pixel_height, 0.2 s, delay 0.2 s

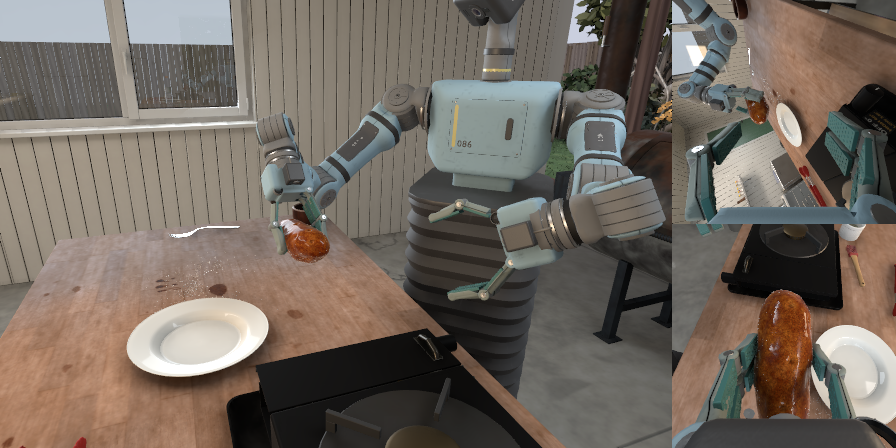R -61 301 724, 25 75 -61, -88 -8 -46, 62. L 165 266 594, -73 48 48, 27 86 -44, 102. Camera 457, 0 35 94, 100 0 0

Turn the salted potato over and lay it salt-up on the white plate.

R345234182477453504492 L416234209511503527500
